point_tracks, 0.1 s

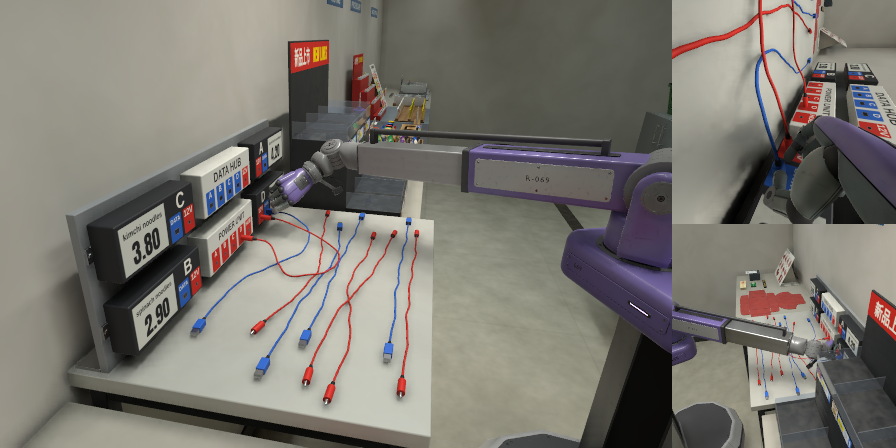R -174 -38 1238, -75 49 45, -27 39 -88, 1, tips 20 32 104, 19 62 104, 7 32 70, -7 29 65, -17 31 57. Base. Camera 1354, 2 -92 -39
0: (303.0, 186.0, 1.184)
1: (272.9, 207.6, 1.247)
2: (269.9, 210.4, 1.229)
3: (0.020, 0.032, 0.104)
4: (0.019, 0.062, 0.104)
5: (0.007, 0.032, 0.070)
6: (-0.007, 0.029, 0.065)
7: (-0.017, 0.031, 0.057)
base: (0.000, 0.000, 0.000)

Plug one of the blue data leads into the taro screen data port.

0: (306.7, 180.4, 1.164)
1: (278.5, 201.0, 1.238)
2: (273.7, 204.3, 1.216)
3: (0.018, 0.029, 0.104)
4: (0.018, 0.067, 0.105)
5: (0.006, 0.033, 0.081)
6: (-0.008, 0.030, 0.074)
7: (-0.017, 0.031, 0.063)
